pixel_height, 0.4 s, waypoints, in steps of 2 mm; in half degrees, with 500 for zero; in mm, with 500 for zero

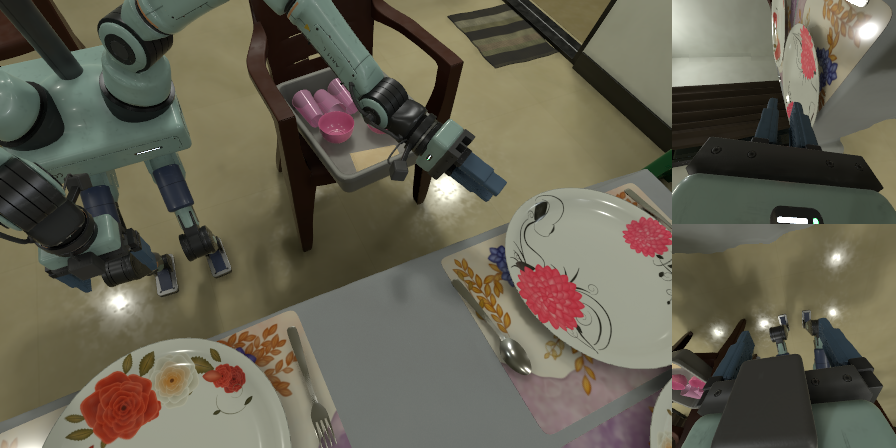R -349 579 237, 0 100 0, -92 0 -39, 94. L 260 483 346, 77 23 -59, -7 96 28, 20. Camera 1333, 2 87 50, 100 -2 0

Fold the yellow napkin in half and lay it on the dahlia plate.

L507183430485484501500
